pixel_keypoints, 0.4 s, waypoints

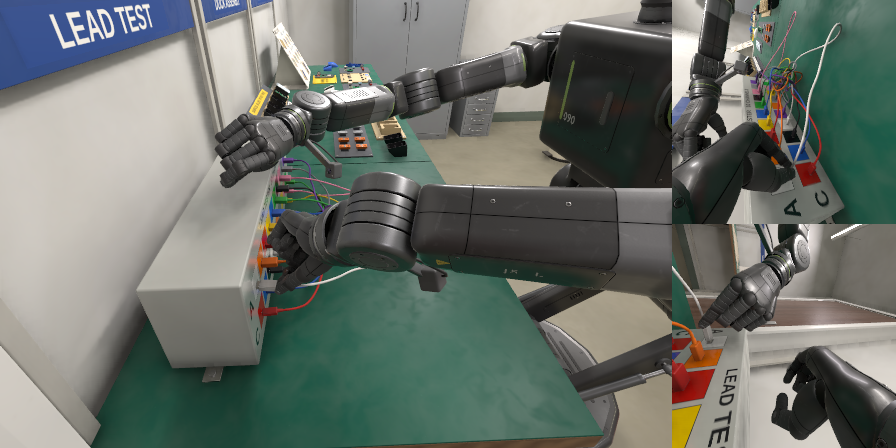R -163 -54 489, -77 62 -17, 24 4 -97, 6, tips 17 32 106, 18 62 108, 6 43 74, -10 40 66, -21 39 59. L -72 77 482, -62 66 42, 4 56 -83, 0, tips 16 -38 125, 17 -50 125, 6 -45 63, -10 -43 56, -22 -42 51. Base. Camera 431, -2 -83 -56

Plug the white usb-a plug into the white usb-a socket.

R451368500384441496383440505t500499500i500500500m500500500r500500500l500500500 L494492501439586500441571500t502475490i504521490m500500500r500500500l501500500 B500500500
